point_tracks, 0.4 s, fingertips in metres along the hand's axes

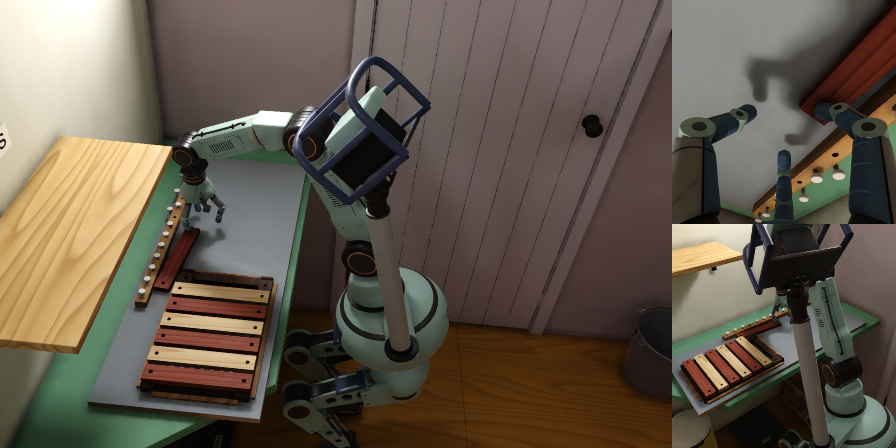R -381 -18 1842, -1 70 72, -100 -6 5, 74, tips 0 -43 147, 41 24 147, -38 22 147. Base. Camera 1262, 6 -76 -65
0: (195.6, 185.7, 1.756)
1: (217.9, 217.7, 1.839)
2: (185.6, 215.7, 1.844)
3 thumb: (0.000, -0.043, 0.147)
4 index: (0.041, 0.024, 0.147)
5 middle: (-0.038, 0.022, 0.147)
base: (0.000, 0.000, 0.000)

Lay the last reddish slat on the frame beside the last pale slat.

0: (202.5, 181.5, 1.777)
1: (221.9, 212.7, 1.862)
2: (195.8, 211.3, 1.866)
4 index: (0.031, 0.018, 0.147)
